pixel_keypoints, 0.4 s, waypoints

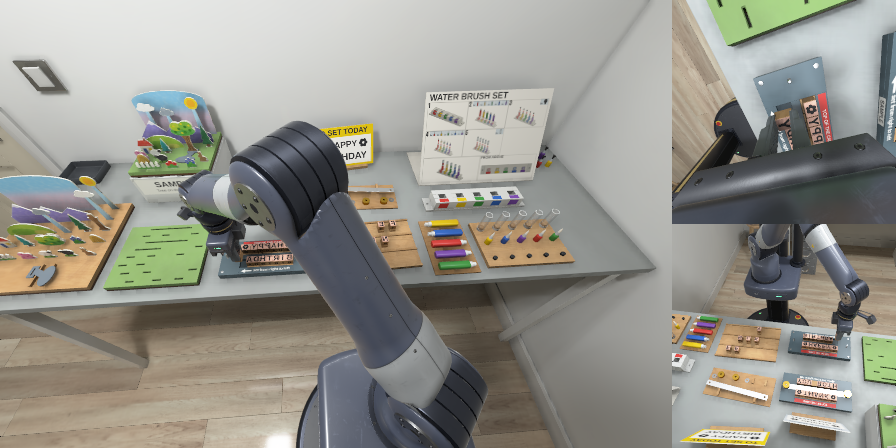R -261 75 718, 0 62 78, -7 -78 62, 19. Base. Camera 685, 0 -62 -78

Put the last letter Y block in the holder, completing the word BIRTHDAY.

R387508527401553532402543515
